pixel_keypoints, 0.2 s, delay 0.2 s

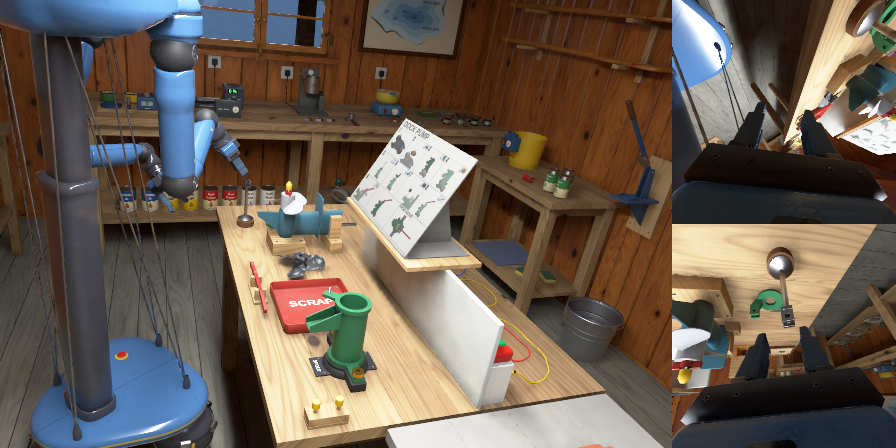R -346 -198 1882, 38 66 65, -57 -39 73, 44. L -562 -70 1857, 57 82 -7, 82 -57 -9, 50. Base. Camera 1623, 11 -91 -40

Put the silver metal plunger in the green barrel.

R387379505408421505400413505 L324428499 B500500500
